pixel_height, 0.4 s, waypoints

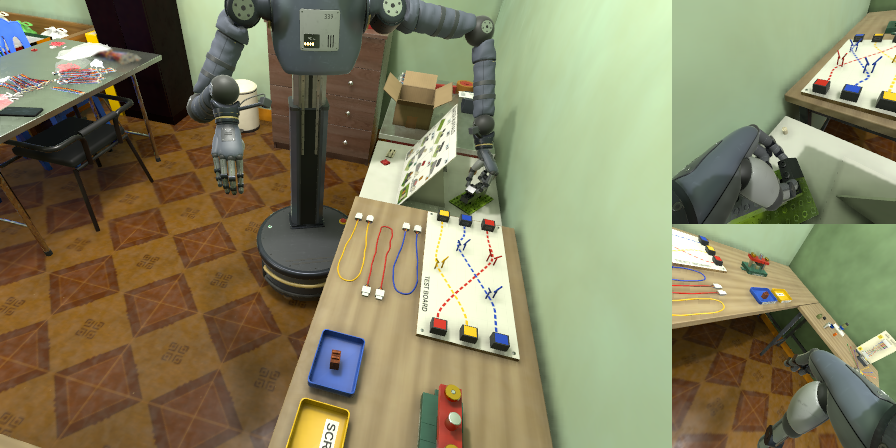R -225 584 822, 0 100 0, 18 0 -98, 96, tips 15 -12 123, 21 106 124, 4 106 125, -13 107 122, -28 104 102. L 549 750 1070, -37 90 -22, -64 -8 77, 15, tips 15 -26 124, 15 -67 125, 7 -45 63, -10 -42 56, -22 -41 51. Base. Camera 845, 4 67 74, 100 -7 0

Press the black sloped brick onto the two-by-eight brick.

R238176261 L469189073501501500485t501486496i502513496m500500500r500500500l500500500 B500500500
